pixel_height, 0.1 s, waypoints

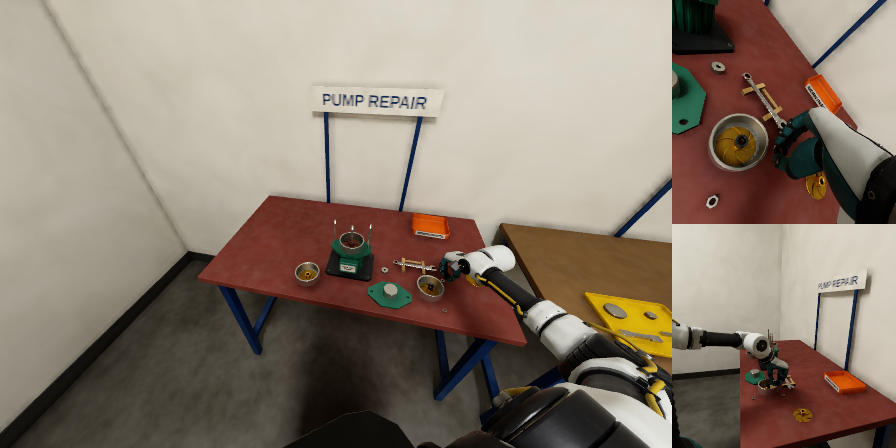R 406 660 527, 0 100 0, -18 0 98, 13, tips 15 33 124, 24 60 125, 6 62 125, -10 43 56, -22 42 51. Base. Camera 733, 0 62 79, 100 0 0

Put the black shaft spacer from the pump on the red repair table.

R455285033500499500487t501516494i499495498m500492496r501499500l501499501 B500500500
